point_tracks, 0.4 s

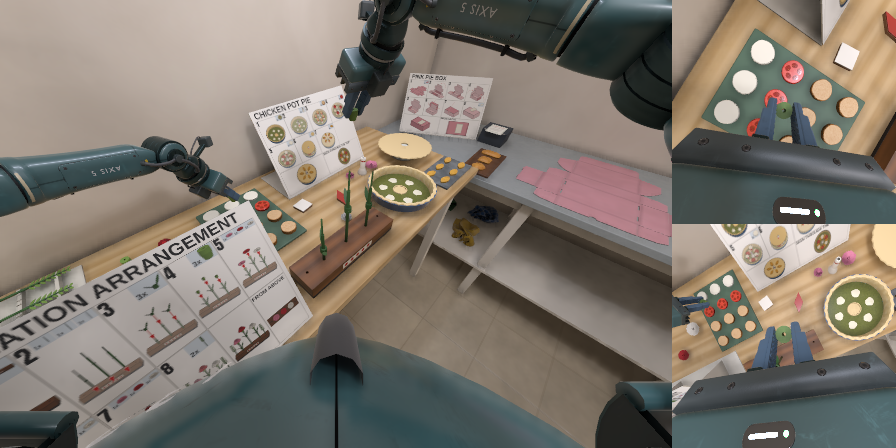R 37 -248 490, -25 29 92, 87 -36 35, 20. L -304 -85 658, 21 28 94, 91 31 -29, 21. Base. Head 0 46. Camera 533, 0 -70 -72
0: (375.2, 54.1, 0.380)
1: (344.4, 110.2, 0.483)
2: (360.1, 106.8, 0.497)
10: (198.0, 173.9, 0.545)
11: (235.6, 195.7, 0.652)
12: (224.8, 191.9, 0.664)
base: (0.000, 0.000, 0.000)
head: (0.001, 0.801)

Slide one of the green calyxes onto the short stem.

0: (375.3, 54.0, 0.379)
1: (346.2, 109.8, 0.484)
2: (358.4, 107.1, 0.495)
10: (190.0, 150.4, 0.484)
11: (231.9, 178.3, 0.592)
12: (223.1, 175.2, 0.601)
